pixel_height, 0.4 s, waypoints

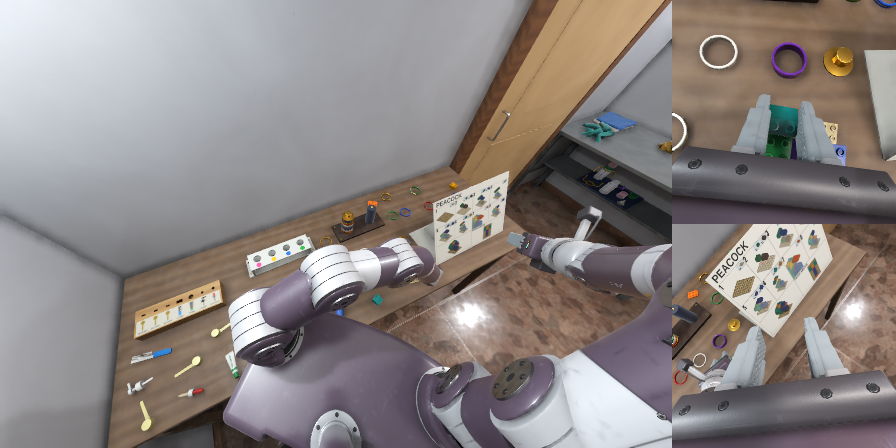R 481 487 307, 23 70 67, 94 0 -33, 43. L 256 819 433, -15 76 63, 97 0 23, 30. Base. Camera 906, 0 80 60, 100 0 0

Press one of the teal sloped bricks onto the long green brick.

R523240419500500500500 L397259076499500500470 B500500500
